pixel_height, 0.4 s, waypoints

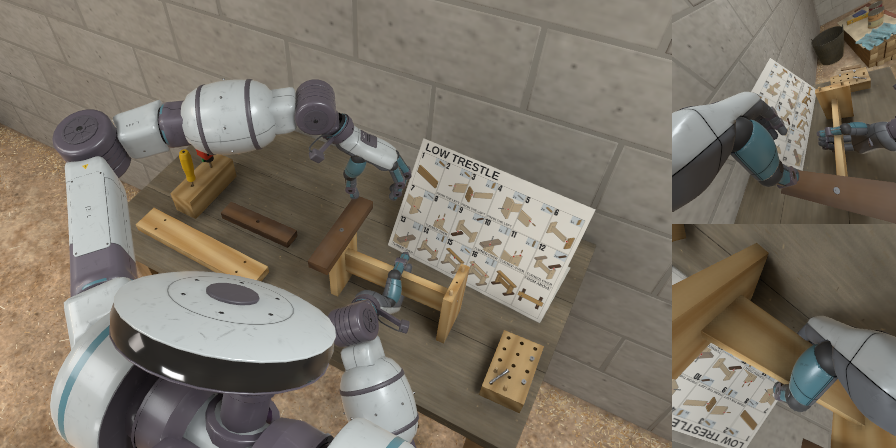R 112 1123 807, 44 -17 88, 8 99 15, 24, tips 22 29 149, 28 82 151, 6 66 151. L 44 942 878, 0 100 -1, -100 0 0, 66, tips 21 -13 153, 29 -98 155, 6 -101 154. Base. Camera 1222, -3 77 64, 100 4 0

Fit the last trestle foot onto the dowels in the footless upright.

R404264099500500500485t504544484i501485497m501492497 L322182236501452501501t500498500i500497500m500500500 B500500500
